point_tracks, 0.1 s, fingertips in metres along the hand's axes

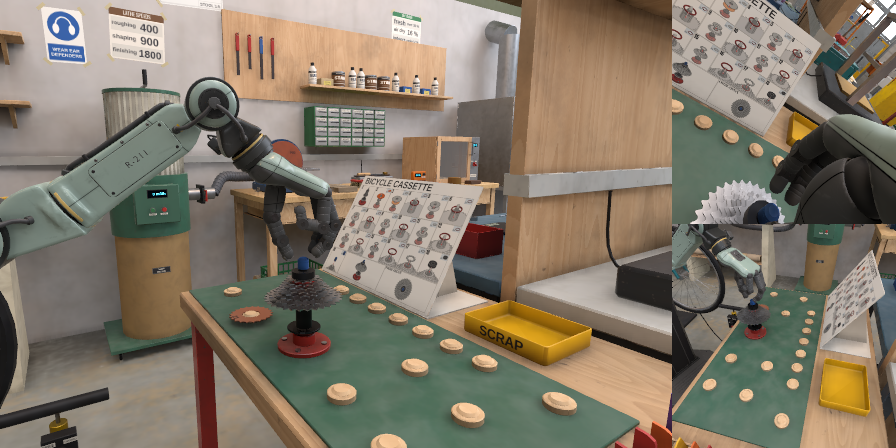R -57 39 713, 5 98 20, 93 -12 35, 28, tips 20 33 148, 31 80 150, 9 79 149, -13 49 74. Base. Camera 340, 0 -98 -18
0: (295.5, 174.2, 0.689)
1: (286.6, 248.6, 0.705)
2: (314.2, 244.5, 0.721)
3 thumb: (0.020, 0.033, 0.148)
4 index: (0.031, 0.080, 0.150)
5 middle: (0.009, 0.079, 0.149)
6 ring: (-0.013, 0.049, 0.074)
base: (0.000, 0.000, 0.000)

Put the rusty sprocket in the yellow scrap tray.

0: (296.1, 174.2, 0.689)
1: (286.4, 248.6, 0.704)
2: (315.2, 244.5, 0.722)
3 thumb: (0.020, 0.032, 0.148)
5 middle: (0.009, 0.080, 0.149)
6 ring: (-0.013, 0.048, 0.078)
